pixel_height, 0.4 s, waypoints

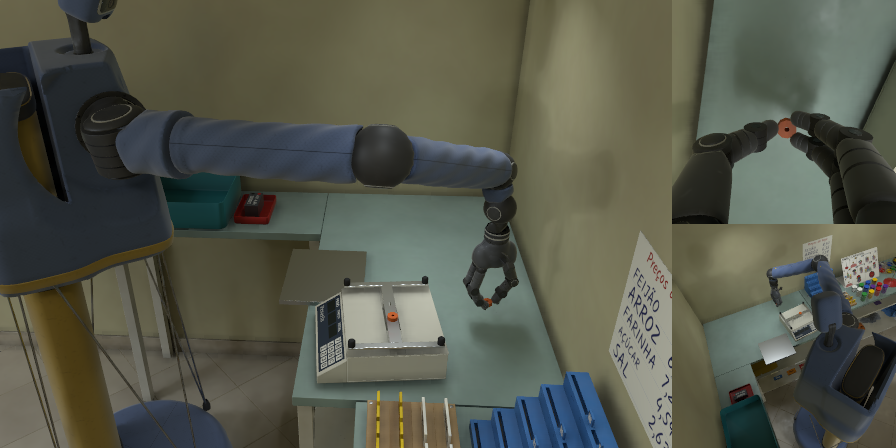R 385 968 1324, 1 100 0, -98 1 -19, 14, tips 0 -18 175, 15 17 177, -15 19 177. Base. Camera 1048, 0 49 87, 100 1 0

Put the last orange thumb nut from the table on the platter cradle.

R460279150500429501486t500509497i500494498m500490497 B500500500
